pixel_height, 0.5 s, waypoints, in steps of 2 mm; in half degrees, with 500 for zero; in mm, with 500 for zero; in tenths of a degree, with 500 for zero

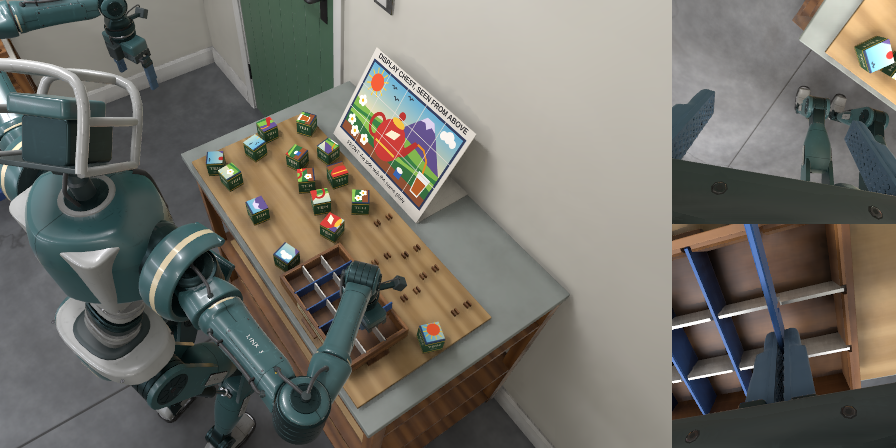R 60 1131 544, 3 100 2, 55 0 -84, 3. L -518 907 1140, 0 100 0, 81 0 -59, 110. Base. Camera 2011, 0 81 59, 100 0 0

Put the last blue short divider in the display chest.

R361324436498500503497 L137074552 B500500500
